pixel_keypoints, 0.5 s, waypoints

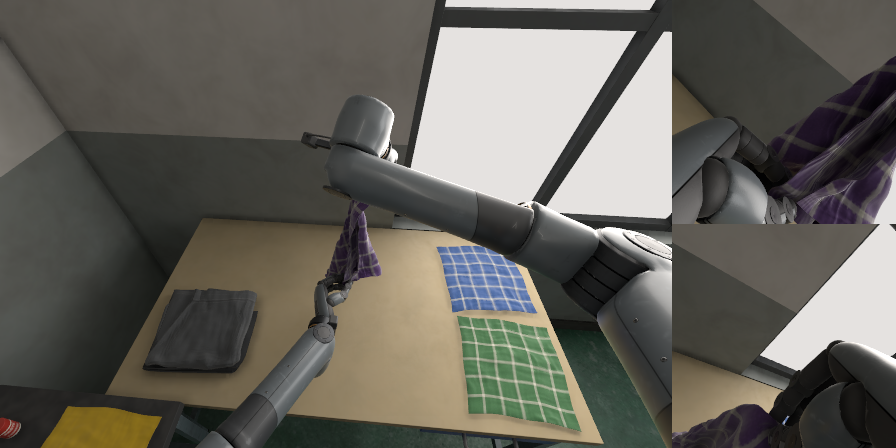R 67 -69 623, 1 70 72, 42 -65 63, 0, tips 17 42 122, 24 56 124, 6 58 125, -13 51 121. L 33 158 815, 75 -30 58, 64 55 -54, 0, tips 15 -46 121, 24 -56 124, 6 -56 123, -13 -52 121. Base. Head 5 45. Camera 1686, 0 -70 -72

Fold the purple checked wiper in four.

R536371500t503521490i499485494m500490496r500500500 L470618478509591479504583480t504481491i499515494m500506497r500499500 B500500500 E501500
